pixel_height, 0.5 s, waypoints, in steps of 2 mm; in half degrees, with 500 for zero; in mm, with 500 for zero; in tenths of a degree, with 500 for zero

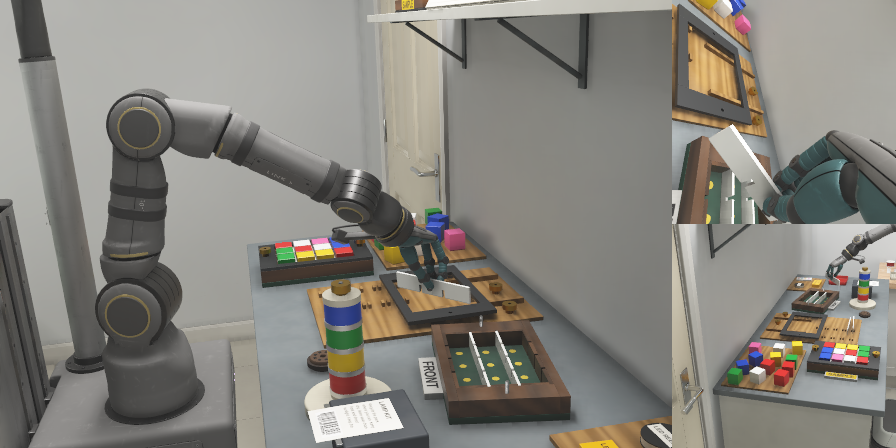R 126 415 1050, 26 96 -6, 69 -14 71, 0, tips 12 33 105, 17 45 106, 3 46 106. Base. Camera 1493, -2 28 96, 100 7 0

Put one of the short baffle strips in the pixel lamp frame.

R483308508485422503500t501510497i500493498m500497499 B500500500
